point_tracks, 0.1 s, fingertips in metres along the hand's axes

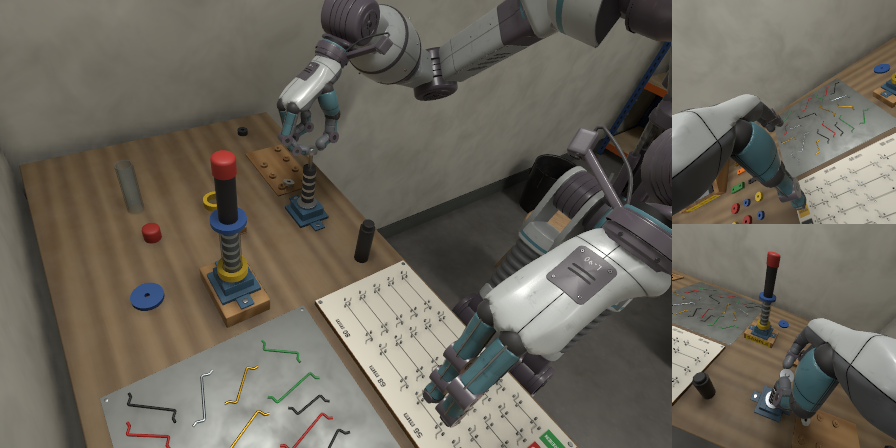R -48 -138 830, 5 86 50, -83 31 -46, 9, tips 24 37 134, 27 75 136, 9 56 78. L 160 140 443, -11 71 69, 83 -32 46, 119, tips 21 13 152, 30 -130 154, 6 -130 154. Base. Camera 644, 11 -71 -69
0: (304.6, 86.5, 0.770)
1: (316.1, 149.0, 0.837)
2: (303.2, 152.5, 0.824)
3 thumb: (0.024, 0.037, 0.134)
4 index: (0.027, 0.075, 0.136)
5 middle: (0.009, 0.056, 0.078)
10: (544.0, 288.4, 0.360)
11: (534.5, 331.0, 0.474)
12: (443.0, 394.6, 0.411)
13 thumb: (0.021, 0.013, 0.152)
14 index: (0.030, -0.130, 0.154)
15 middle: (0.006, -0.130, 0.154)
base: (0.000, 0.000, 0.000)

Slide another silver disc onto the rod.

0: (304.0, 100.2, 0.788)
1: (313.4, 160.9, 0.852)
2: (304.6, 163.5, 0.843)
3 thumb: (0.025, 0.044, 0.131)
4 index: (0.028, 0.069, 0.133)
10: (544.1, 288.9, 0.359)
11: (534.5, 331.4, 0.474)
12: (443.1, 395.1, 0.411)
